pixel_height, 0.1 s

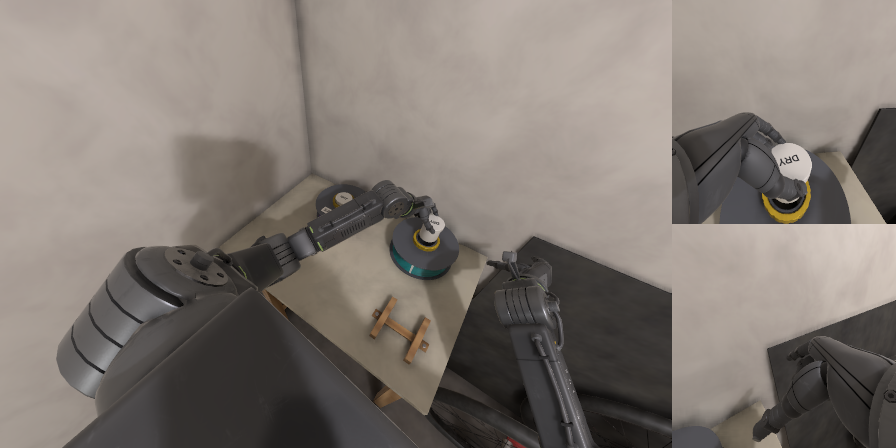R 418 494 303, 5 64 77, 99 -13 5, 61, tips 13 -11 103, 13 89 104, 5 37 63, -8 34 56, -18 33 50. L 275 518 446, 61 75 -27, -40 0 -91, 35, tips 13 -6 105, 13 -70 105, 5 -38 53, -8 -35 47, -18 -35 43. Base. Camera 670, 0 76 65, 100 0 0

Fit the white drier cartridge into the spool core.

R512260175500500500501t500500499i500500500r500500500l500500500 L433221149500500500484t501484499i501515498r500500500l500500500 B500500500
